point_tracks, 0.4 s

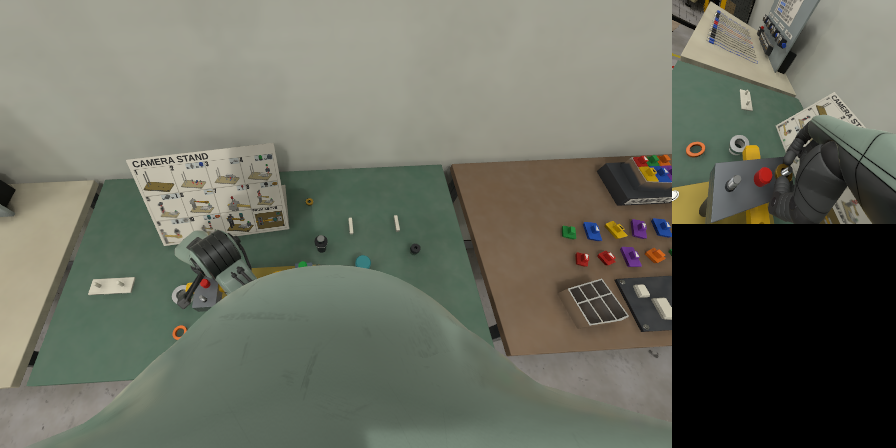R -326 116 786, 1 49 87, -80 -52 29, 11, tips 22 35 129, 24 75 131, 8 54 76, -13 51 67. Base. Camera 942, 0 -49 -87
0: (187.7, 249.1, 0.682)
1: (211.7, 271.9, 0.782)
2: (203.5, 265.2, 0.791)
3: (0.022, 0.035, 0.129)
4: (0.024, 0.075, 0.131)
5: (0.008, 0.054, 0.076)
6: (-0.013, 0.051, 0.067)
base: (0.000, 0.000, 0.000)

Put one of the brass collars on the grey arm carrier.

0: (187.6, 249.6, 0.681)
1: (211.1, 271.9, 0.782)
2: (204.0, 266.0, 0.790)
3: (0.022, 0.036, 0.128)
4: (0.024, 0.072, 0.130)
6: (-0.013, 0.051, 0.068)
